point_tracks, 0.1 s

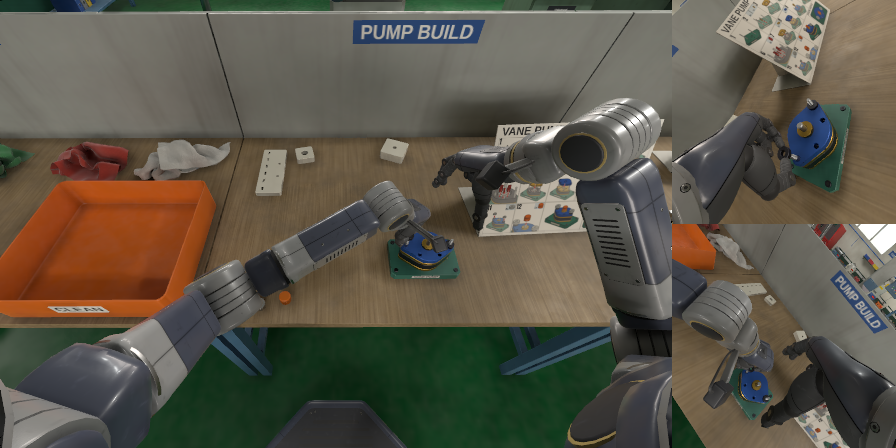R 220 -42 536, 0 60 80, -39 -73 55, 95, tips 15 -8 124, 23 102 125, 6 102 125, -10 40 66, -21 39 59. L 174 31 723, -2 57 82, -70 58 -42, 8, tips 17 -31 106, 18 -62 108, 7 -45 64, -10 -42 57, -22 -41 52. Base. Head 0 53. Camera 706, 0 -60 -80
0: (484.2, 145.6, 0.441)
1: (478.7, 223.4, 0.505)
2: (438.7, 178.7, 0.568)
3: (0.015, -0.008, 0.124)
4: (0.023, 0.102, 0.125)
5: (0.006, 0.102, 0.125)
6: (-0.010, 0.040, 0.066)
7: (-0.021, 0.039, 0.059)
10: (419.2, 205.2, 0.625)
11: (403.5, 239.4, 0.718)
12: (410.3, 232.5, 0.729)
13: (0.017, -0.031, 0.106)
14: (0.018, -0.062, 0.108)
15: (0.007, -0.045, 0.064)
16: (-0.010, -0.042, 0.057)
17: (-0.022, -0.041, 0.052)
base: (0.000, 0.000, 0.000)
head: (-0.001, 0.926)

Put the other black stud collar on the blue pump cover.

0: (483.9, 145.5, 0.441)
1: (478.4, 223.3, 0.504)
2: (438.4, 178.7, 0.568)
3: (0.015, -0.008, 0.125)
4: (0.023, 0.102, 0.126)
7: (-0.021, 0.039, 0.060)
10: (418.7, 206.4, 0.627)
11: (403.8, 239.1, 0.722)
12: (408.8, 234.1, 0.730)
13: (0.016, -0.033, 0.105)
14: (0.018, -0.057, 0.106)
17: (-0.021, -0.041, 0.052)
